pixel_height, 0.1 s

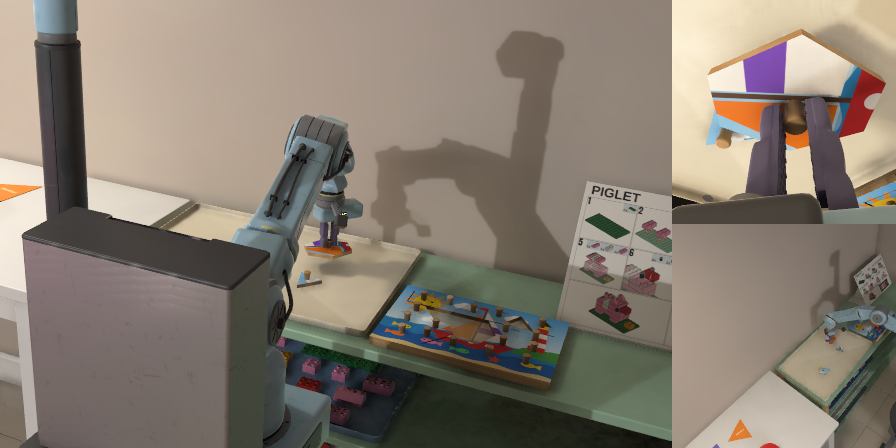R 31 791 1758, 0 100 -1, 87 1 49, 13. Base. Camera 859, 3 39 92, 100 -7 0

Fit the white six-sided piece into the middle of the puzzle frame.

R336241077500521500497 B500500500
